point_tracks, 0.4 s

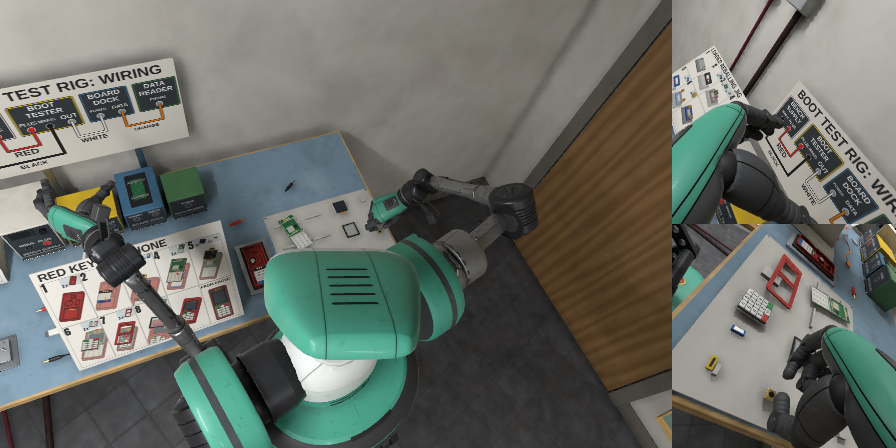R 131 14 1518, -13 49 86, -94 21 -27, 6, tips 17 32 106, 18 62 108, 6 43 74, -10 40 66, -22 39 60. L -502 -74 983, -15 -70 70, 98 -2 19, 96, tips 15 12 123, 21 -106 124, 4 -106 125, -13 -107 122, -28 -104 102. Base. Camera 1326, 11 -50 -86
0: (387.4, 206.8, 1.415)
1: (382.4, 226.8, 1.522)
2: (374.5, 228.6, 1.515)
3: (0.017, 0.032, 0.106)
4: (0.018, 0.062, 0.108)
5: (0.006, 0.043, 0.074)
6: (-0.010, 0.040, 0.066)
7: (-0.022, 0.039, 0.060)
10: (63.0, 228.8, 0.900)
11: (108.8, 184.8, 0.994)
12: (44.6, 185.2, 0.973)
13: (0.015, 0.012, 0.123)
14: (0.021, -0.106, 0.124)
15: (0.004, -0.106, 0.125)
16: (-0.013, -0.107, 0.122)
17: (-0.028, -0.104, 0.102)
base: (0.000, 0.000, 0.000)

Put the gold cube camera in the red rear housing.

0: (387.0, 207.2, 1.418)
1: (382.3, 227.3, 1.524)
2: (374.4, 229.1, 1.517)
3: (0.018, 0.032, 0.106)
7: (-0.021, 0.039, 0.059)
10: (62.7, 229.3, 0.899)
11: (108.5, 185.2, 0.994)
12: (44.3, 185.6, 0.972)
